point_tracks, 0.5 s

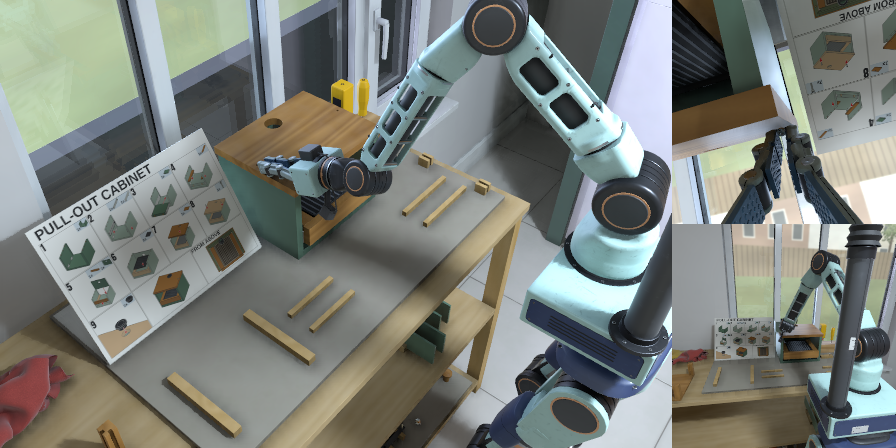R -138 -121 1423, -70 -14 71, -66 51 -55, 7. Base. Camera 1119, 0 -73 -68
0: (307.2, 169.2, 1.338)
1: (273.4, 161.5, 1.430)
2: (263.9, 167.5, 1.415)
base: (0.000, 0.000, 0.000)

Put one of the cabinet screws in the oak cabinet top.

0: (305.4, 153.7, 1.322)
1: (269.1, 150.1, 1.412)
2: (264.0, 157.4, 1.404)
